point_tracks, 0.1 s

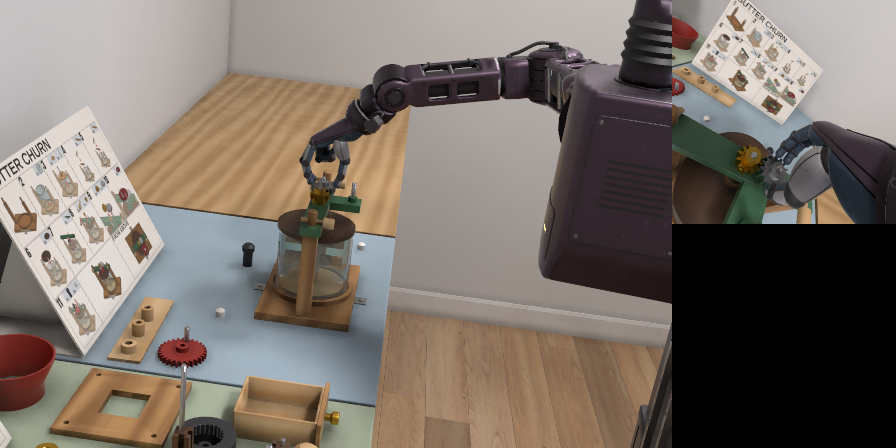R -21 -78 1498, -11 93 36, -95 -20 23, 32, tips 13 17 105, 21 61 105, 6 61 105, -8 35 53, -18 33 47. Base. Camera 710, 10 -92 -38
0: (330.5, 111.4, 1.455)
1: (337.3, 181.1, 1.492)
2: (309.2, 175.5, 1.504)
3: (0.013, 0.017, 0.105)
4: (0.021, 0.061, 0.105)
5: (0.006, 0.061, 0.105)
6: (-0.008, 0.035, 0.053)
7: (-0.018, 0.033, 0.047)
base: (0.000, 0.000, 0.000)

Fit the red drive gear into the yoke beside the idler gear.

0: (330.7, 107.6, 1.451)
1: (337.2, 177.5, 1.489)
2: (309.5, 172.1, 1.500)
4: (0.021, 0.062, 0.105)
5: (0.006, 0.062, 0.105)
6: (-0.008, 0.034, 0.054)
7: (-0.018, 0.033, 0.048)
